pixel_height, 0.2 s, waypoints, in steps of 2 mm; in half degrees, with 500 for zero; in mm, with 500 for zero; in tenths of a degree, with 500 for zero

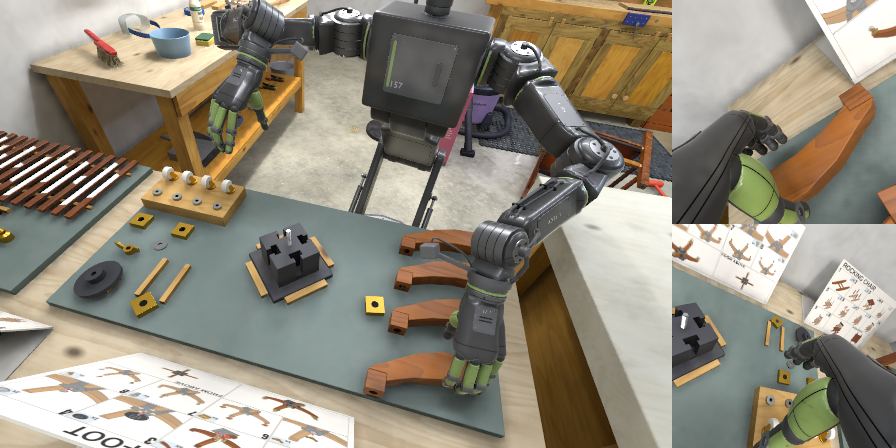R -170 374 616, 1 100 0, -54 1 -84, 96, tips 15 -12 123, 21 106 124, 4 106 125, -13 107 122, -28 104 102. L 240 550 217, -2 100 0, 20 1 98, 71, tips 14 -3 124, 21 -90 125, 4 -90 125, -12 -91 122, -27 -92 108. Base. Camera 1385, 5 72 69, 100 -7 0

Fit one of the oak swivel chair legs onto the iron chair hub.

R246135506 L449355418500500500501t500500500i500500500m500500500r500500500l500499500 B500500500
